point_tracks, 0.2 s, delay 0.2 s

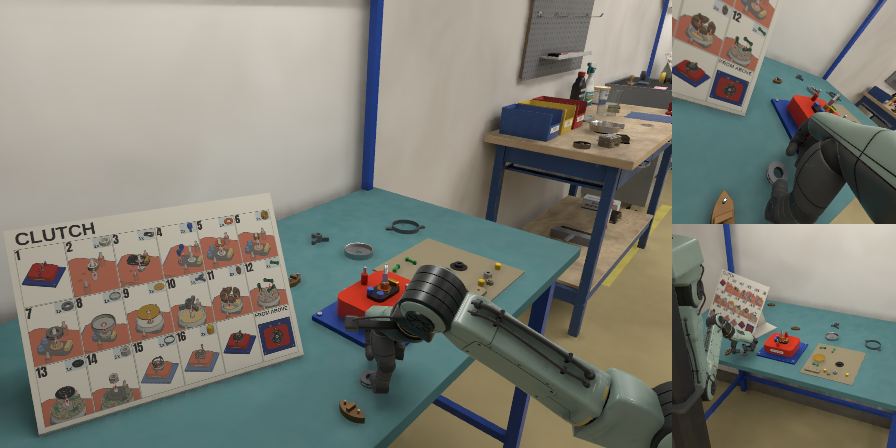R 63 249 869, -15 90 41, -7 -42 90, 26, tips 22 25 128, 22 88 131, 8 53 89, -13 48 80. Base. Camera 587, 3 -92 -39
0: (385.5, 311.8, 0.820)
1: (374.1, 380.3, 0.849)
2: (370.3, 361.7, 0.890)
3: (0.022, 0.025, 0.128)
4: (0.022, 0.088, 0.131)
5: (0.008, 0.053, 0.089)
6: (-0.013, 0.048, 0.080)
base: (0.000, 0.000, 0.000)

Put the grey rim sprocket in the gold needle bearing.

0: (384.4, 320.6, 0.827)
1: (373.1, 388.4, 0.855)
2: (369.3, 369.5, 0.897)
3: (0.022, 0.025, 0.129)
4: (0.022, 0.087, 0.130)
